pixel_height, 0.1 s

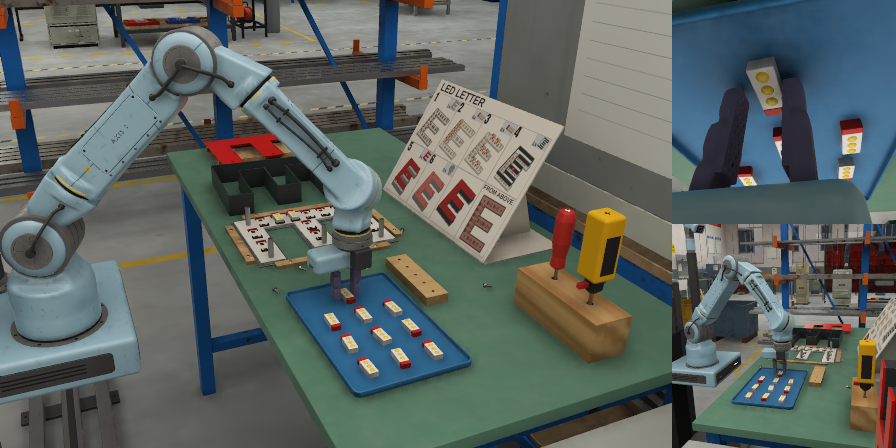R 33 600 1014, 1 100 0, 89 -1 45, 25. Base. Camera 622, 0 42 91, 100 -1 0

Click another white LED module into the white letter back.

R349289020 B500500500
